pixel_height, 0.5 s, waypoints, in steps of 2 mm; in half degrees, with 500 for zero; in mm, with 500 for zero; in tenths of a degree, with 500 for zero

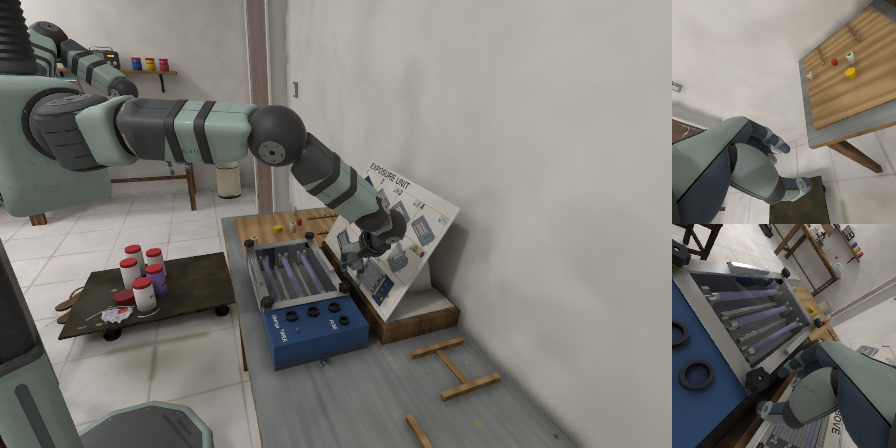R 55 463 706, -1 100 0, -53 -1 85, 23, tips 13 15 105, 13 64 105, 5 36 62, -8 34 56. L -510 334 1123, 0 100 0, -62 0 -78, 23, tips 13 -15 105, 13 -64 105, 5 -37 62, -8 -34 55. Base. Camera 1376, 2 42 91, 100 -4 0

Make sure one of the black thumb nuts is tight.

R345281450500495499501t500500500i500500500m500500500r499500500 L178169521500500500499t500500500m500500500r500500499
